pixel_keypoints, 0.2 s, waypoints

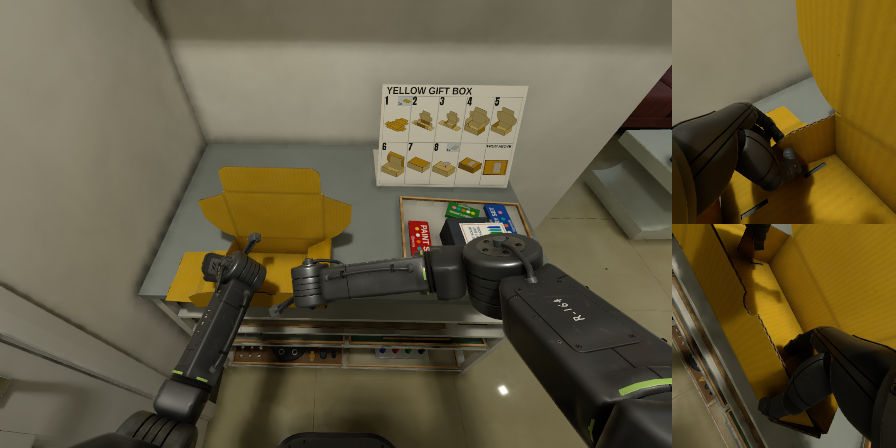R -65 163 716, 13 67 73, -36 -66 66, 70, tips 15 6 104, 18 87 104, 7 89 106, -2 110 91, -25 100 76. L -275 100 769, -1 19 98, 98 18 -3, 0, tips 19 -30 90, 16 -42 91, 6 -38 53, -9 -36 47, -18 -35 42. Base. Camera 1455, 0 -63 -78

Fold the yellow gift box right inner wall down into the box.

R472547501479618496467577490t501501500i500500500m500498500r497498502l498498502 L373554507397561505386557506t501484491i503514489m500500500r500501500l501501501
